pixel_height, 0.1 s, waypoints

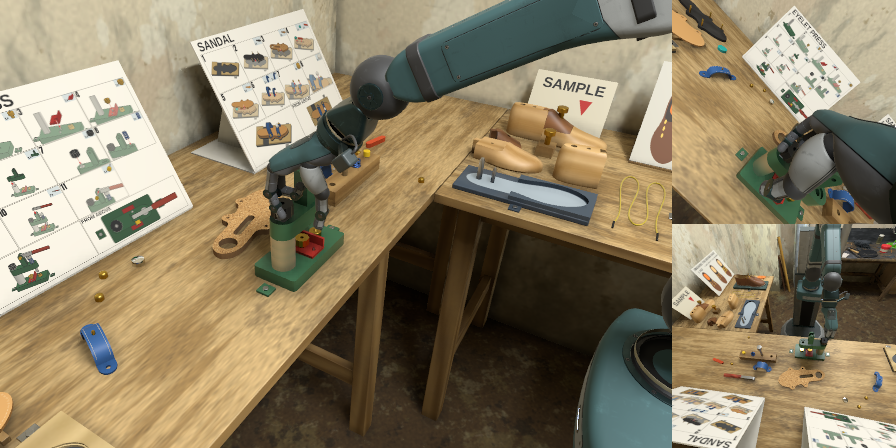R -48 415 652, 0 100 1, -91 0 42, 32, tips 15 9 124, 19 69 125, 6 43 74. Base. Camera 554, 2 55 83, 100 -3 0

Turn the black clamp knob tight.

R293207136498506501511t500501500i496523500m500500500 B500500499
